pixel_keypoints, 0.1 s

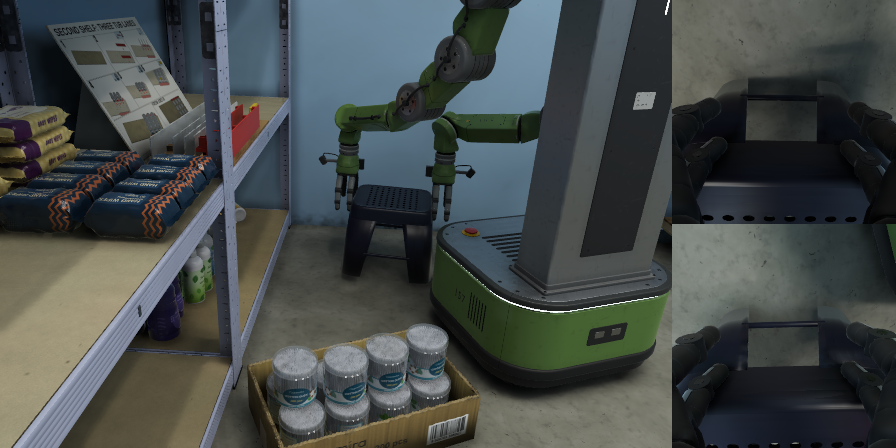R 318 -45 1674, -2 92 39, -17 38 -91, 100, tips 18 -58 146, 18 58 147, -18 58 147, -18 -58 147. L 33 -77 1716, -4 92 39, 17 -38 91, 101, tips 18 58 147, 18 -58 147, -18 -58 147, -18 58 147. Base. Camera 817, 3 -92 -39

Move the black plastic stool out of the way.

R605419500600464503600485498t500500500i500501500m500500500r500500500 L512407500513454497508472502t500500500i500500499m500501500r500499499 B502498497
